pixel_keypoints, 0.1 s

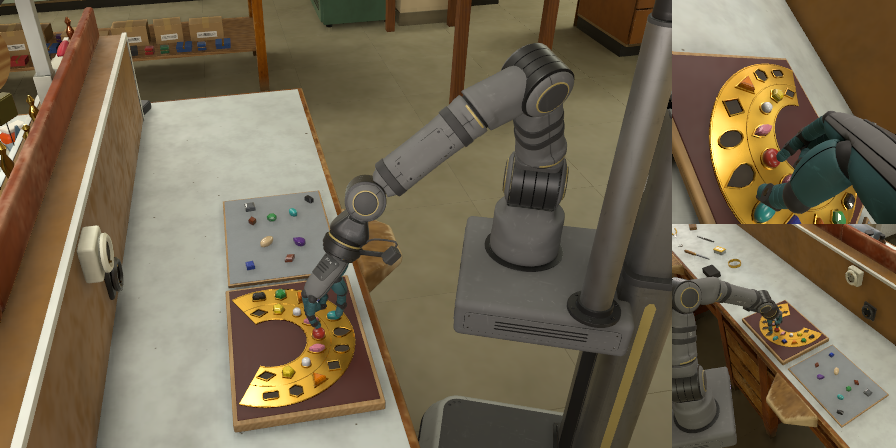R -14 155 1114, 12 78 61, -84 41 -36, 18, tips 13 18 104, 13 60 105, 5 36 62. Base. Camera 808, -3 -82 -57

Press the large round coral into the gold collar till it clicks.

R481563504499635503483649504t500500500i500500500m500500500 B500500500
